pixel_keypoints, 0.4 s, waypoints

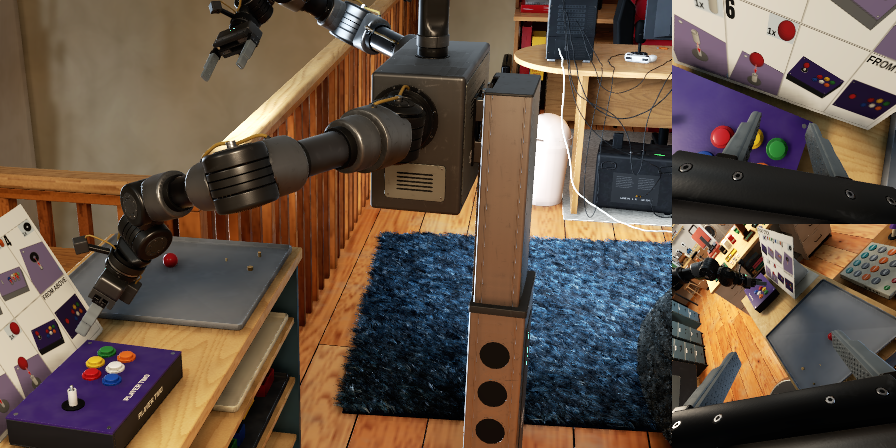R -260 -359 2308, -30 80 -52, -75 14 65, 110. L -445 173 1798, -55 76 34, 8 -36 93, 54. Camera 1784, 0 -93 -36

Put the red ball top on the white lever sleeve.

R405213500 L301528575285579579265602585
